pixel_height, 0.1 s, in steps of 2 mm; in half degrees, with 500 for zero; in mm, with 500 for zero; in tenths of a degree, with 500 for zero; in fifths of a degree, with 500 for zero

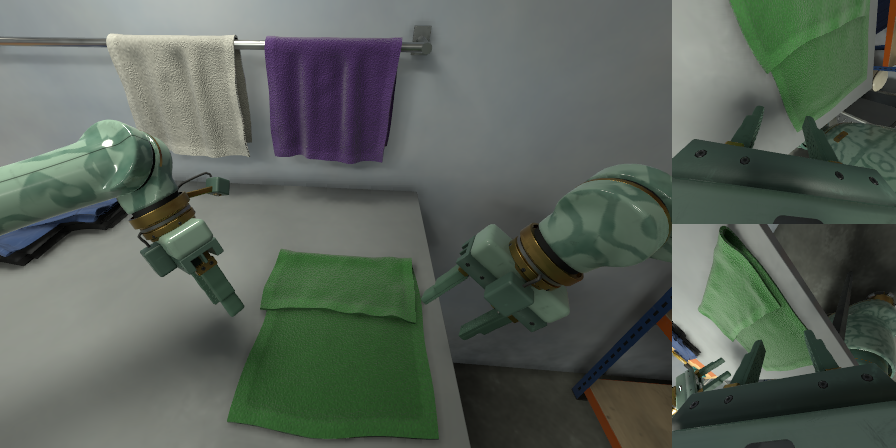R 150 348 257, -49 86 13, 72 49 -49, 55. L -155 350 280, 40 89 -22, 64 -44 -64, 55. Base. Head 5 38. Camera 1257, 0 62 79, 100 0 0

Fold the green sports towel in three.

R446320453495516495500 L224307452507513505500 E500500
